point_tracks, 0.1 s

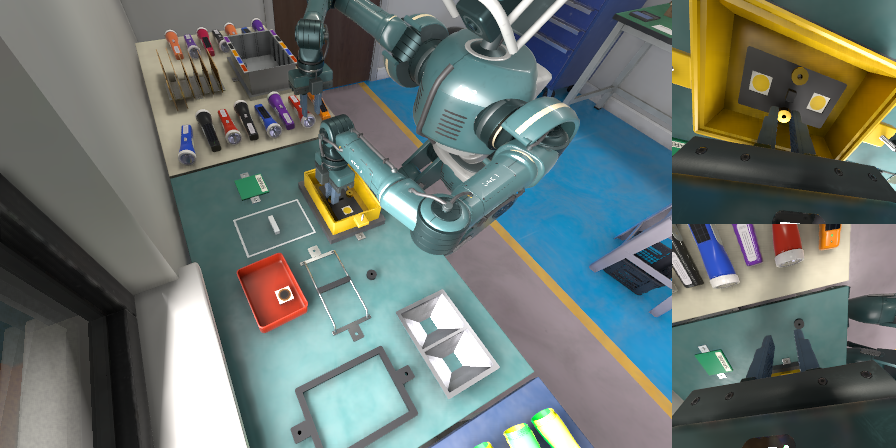R -73 -332 935, -6 59 81, 90 -33 30, 29. L -10 -75 857, -6 60 80, 54 69 -48, 17. Base. Camera 690, 5 -60 -80
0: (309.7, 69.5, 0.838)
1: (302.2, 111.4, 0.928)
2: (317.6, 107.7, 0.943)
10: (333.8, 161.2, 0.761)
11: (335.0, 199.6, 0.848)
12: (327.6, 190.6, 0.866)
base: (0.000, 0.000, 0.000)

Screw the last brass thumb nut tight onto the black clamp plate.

0: (309.6, 69.6, 0.839)
1: (302.2, 111.5, 0.928)
2: (317.6, 107.8, 0.943)
10: (333.3, 161.4, 0.762)
11: (331.6, 198.0, 0.851)
12: (330.8, 192.5, 0.863)
